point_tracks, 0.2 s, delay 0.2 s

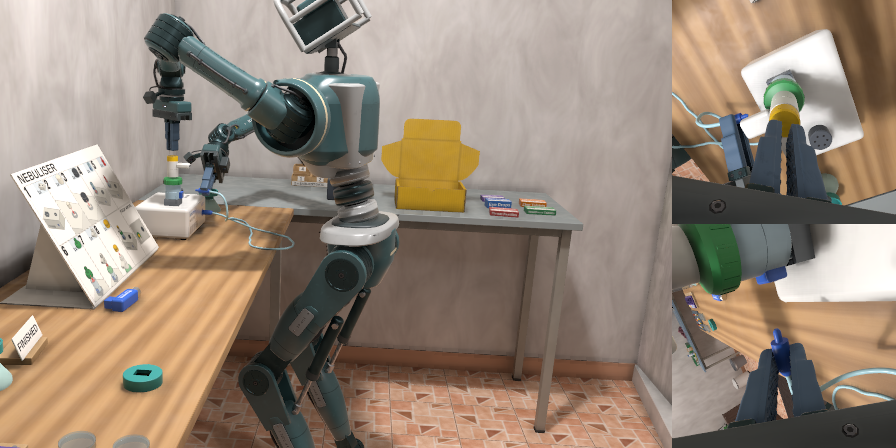R -358 -96 1852, -11 77 -63, 2 63 78, 12. L -439 -210 1814, -5 97 26, -76 -20 62, 7. Base. Camera 522, 4 -97 -25
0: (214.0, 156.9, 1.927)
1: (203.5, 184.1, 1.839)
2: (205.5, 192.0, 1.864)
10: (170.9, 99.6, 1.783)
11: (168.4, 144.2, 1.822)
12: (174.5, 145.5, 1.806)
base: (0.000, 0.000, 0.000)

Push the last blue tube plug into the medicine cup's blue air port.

0: (212.3, 158.4, 1.919)
1: (203.7, 186.8, 1.834)
2: (204.7, 191.8, 1.850)
10: (170.9, 99.4, 1.783)
11: (168.3, 143.9, 1.823)
12: (174.7, 145.3, 1.805)
